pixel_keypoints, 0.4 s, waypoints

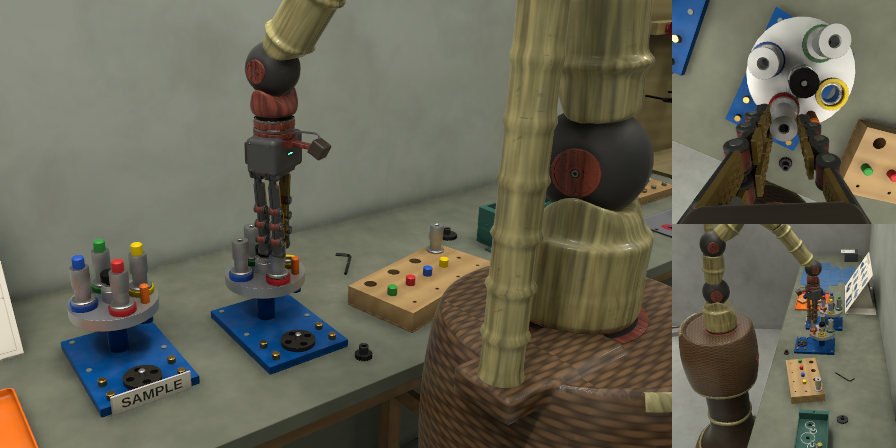R -96 26 1117, -1 93 37, 42 -33 84, 26. Base. Camera 618, 1 -93 -37

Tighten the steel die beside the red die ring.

R439417500435523516447521485 B500500500
